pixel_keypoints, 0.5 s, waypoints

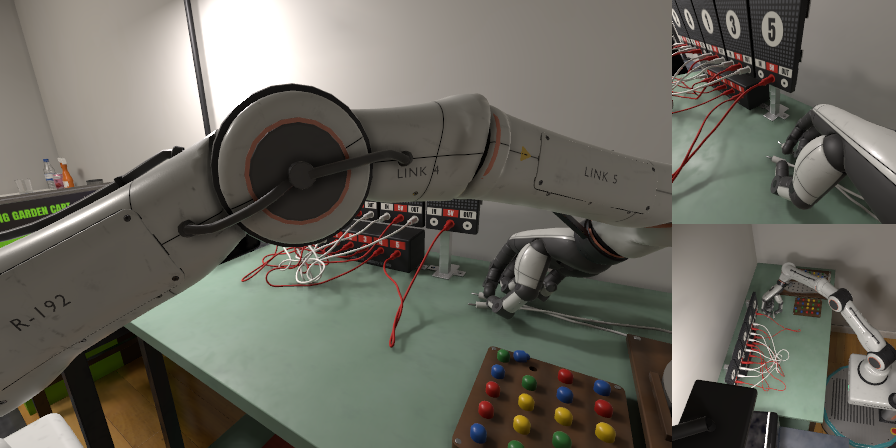R 269 140 569, -43 82 38, 26 -29 92, 4, tips 25 48 154, 25 85 157, 9 62 105, -14 57 94, -31 55 85. Base. Camera 1097, -6 -96 -28

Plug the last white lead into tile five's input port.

R698550476652636482650627474t500500500i499499501m500500501r500500500l500500500 B500500500
